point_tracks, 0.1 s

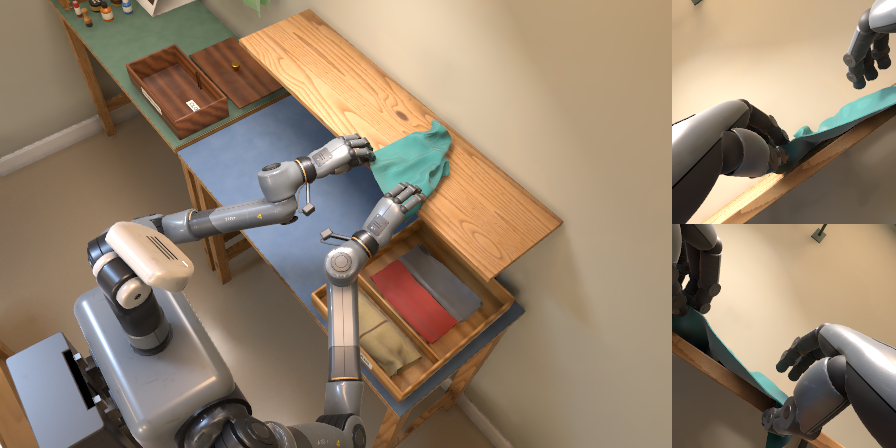R 158 -50 1316, 64 -27 72, 34 -75 -57, 46, tips 17 16 124, 26 78 125, 6 78 125, -15 78 121. L 64 -145 1378, 67 4 74, -56 68 47, 0, tips 17 -61 118, 26 -70 124, 6 -70 124, -14 -66 121. Base. Camera 2259, 5 -57 -82
0: (373.8, 214.7, 1.229)
1: (399.1, 212.0, 1.335)
2: (411.0, 189.8, 1.297)
3: (0.017, 0.016, 0.124)
4: (0.026, 0.078, 0.125)
5: (0.006, 0.078, 0.125)
6: (-0.015, 0.078, 0.121)
10: (327.4, 155.4, 1.290)
11: (359.4, 164.9, 1.383)
12: (364.4, 158.8, 1.374)
13: (0.017, -0.061, 0.118)
14: (0.026, -0.070, 0.124)
15: (0.006, -0.070, 0.124)
16: (-0.014, -0.066, 0.121)
base: (0.000, 0.000, 0.000)

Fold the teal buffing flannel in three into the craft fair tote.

0: (375.2, 212.9, 1.223)
1: (400.6, 210.4, 1.329)
2: (412.5, 188.0, 1.291)
10: (327.5, 155.5, 1.289)
11: (359.5, 164.9, 1.383)
12: (364.4, 158.8, 1.373)
13: (0.021, -0.076, 0.109)
14: (0.025, -0.053, 0.119)
15: (0.006, -0.063, 0.121)
